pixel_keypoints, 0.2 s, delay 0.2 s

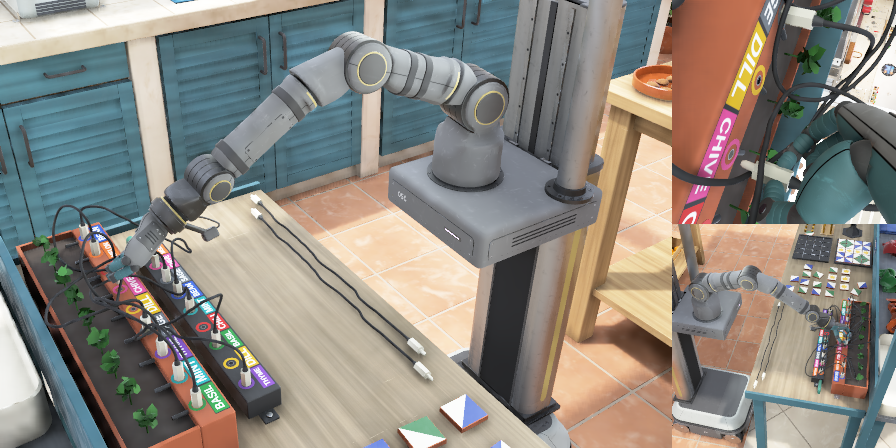R -360 76 1216, -77 43 46, -19 53 -82, 4, tips 15 25 91, 16 46 92, 5 38 52. Base. Camera 841, 0 -84 -54

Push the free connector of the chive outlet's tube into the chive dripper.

R323528499279571500275581503t501507497i502491496m500500500 B500500500
